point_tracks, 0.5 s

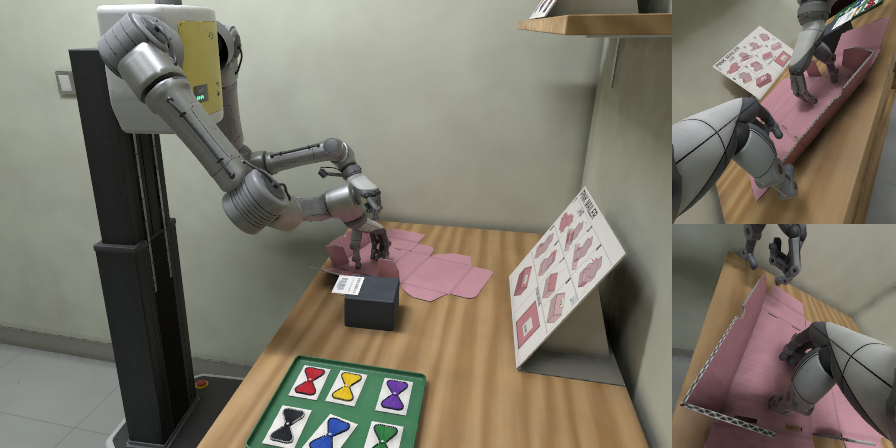R 87 99 1493, 1 94 35, 70 -26 67, 58, tips 12 12 133, 24 86 135, 6 86 135, -11 89 131. L 97 -11 1658, 14 96 23, -61 -10 79, 29, tips 14 -19 122, 17 -81 124, 7 -47 80, -11 -44 72. Base. Camera 1430, -1 -94 -35
0: (366.1, 218.1, 1.451)
1: (356.5, 262.5, 1.467)
2: (374.8, 254.1, 1.519)
3: (0.012, 0.012, 0.133)
4: (0.024, 0.086, 0.135)
5: (0.006, 0.086, 0.135)
6: (-0.011, 0.089, 0.131)
10: (361.2, 181.9, 1.631)
11: (361.0, 218.9, 1.678)
12: (371.3, 220.4, 1.639)
13: (0.014, -0.019, 0.122)
14: (0.017, -0.081, 0.124)
15: (0.007, -0.047, 0.080)
16: (-0.011, -0.044, 0.072)
base: (0.000, 0.000, 0.000)

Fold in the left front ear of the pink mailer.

0: (365.4, 225.0, 1.455)
1: (355.4, 269.4, 1.470)
2: (374.4, 260.5, 1.523)
3: (0.012, 0.014, 0.134)
4: (0.025, 0.090, 0.136)
5: (0.007, 0.092, 0.136)
10: (363.1, 192.6, 1.637)
11: (363.1, 229.2, 1.683)
12: (372.8, 230.9, 1.647)
13: (0.015, -0.020, 0.122)
14: (0.017, -0.080, 0.123)
15: (0.007, -0.047, 0.081)
16: (-0.011, -0.043, 0.072)
